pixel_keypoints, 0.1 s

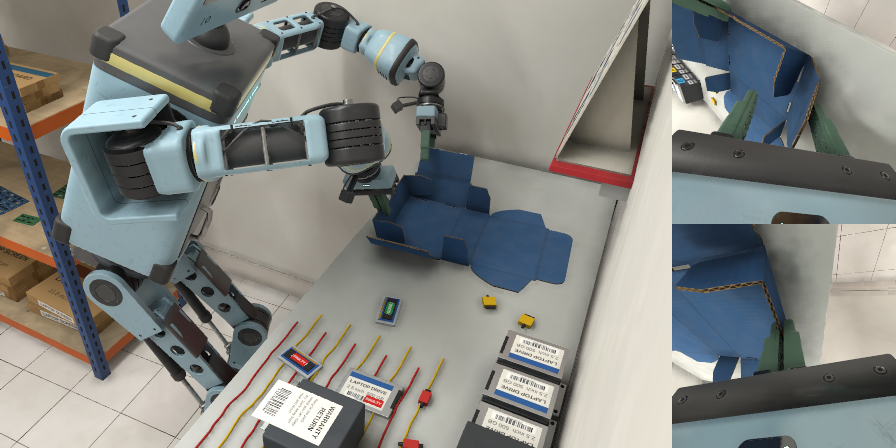R 112 -33 1378, 36 66 66, -88 0 48, 2. L 229 -163 1487, -7 99 -11, 31 13 94, 60. Base. Camera 806, -1 -82 -57

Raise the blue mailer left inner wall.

R531428504550482505544483503 L590331480589406473585394477 B500500500
